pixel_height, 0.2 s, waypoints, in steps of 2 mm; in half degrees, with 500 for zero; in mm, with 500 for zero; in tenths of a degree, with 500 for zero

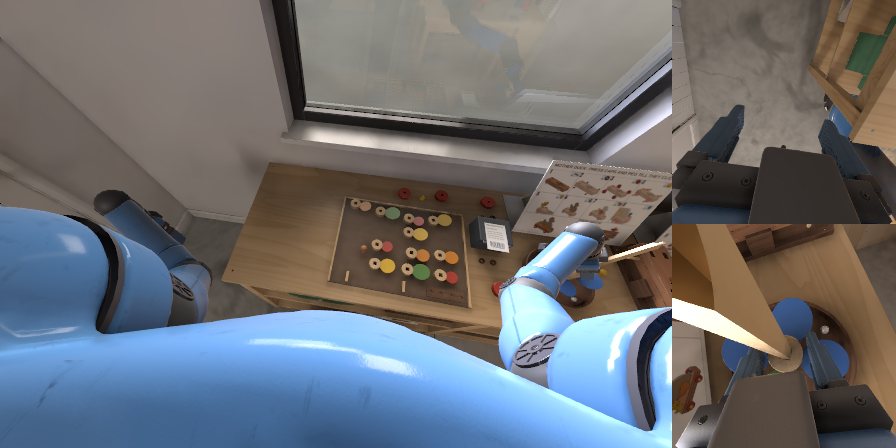R 826 724 227, 64 74 -18, -27 0 -96, 53. L -605 732 340, 0 100 0, 99 0 -15, 94. Base. Camera 1650, 0 88 48, 100 0 0

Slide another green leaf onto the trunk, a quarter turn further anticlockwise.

R584266467 L167237459 B500500500
